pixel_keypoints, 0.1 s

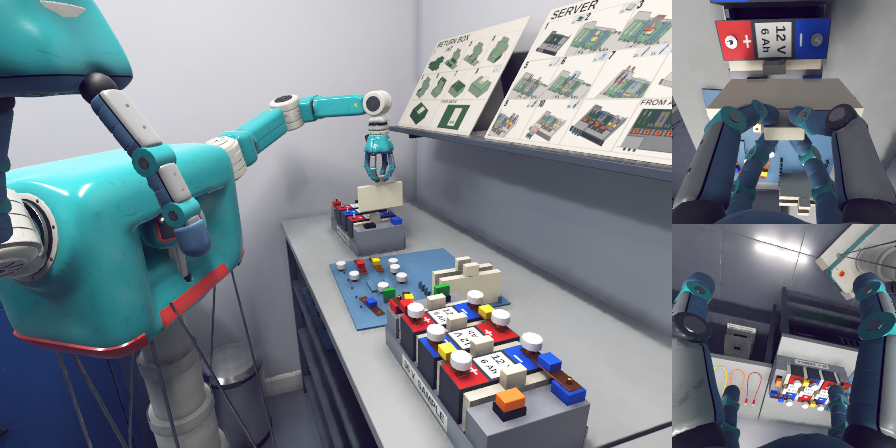R -145 4 221, 6 94 33, 27 -33 90, 126, tips 0 -73 123, 72 0 123, 0 72 123, -72 0 123. L 131 -140 1145, 7 94 33, 50 -32 80, 17, tips 0 15 122, 15 0 123, 0 -16 122, -15 0 122. Base. Camera 1341, -7 -94 -32

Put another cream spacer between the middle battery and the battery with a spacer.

R181157499i500500500m500500500r500500500 L532368539536424532533427543t500480488i471500479m500530480r529500480 B500500500
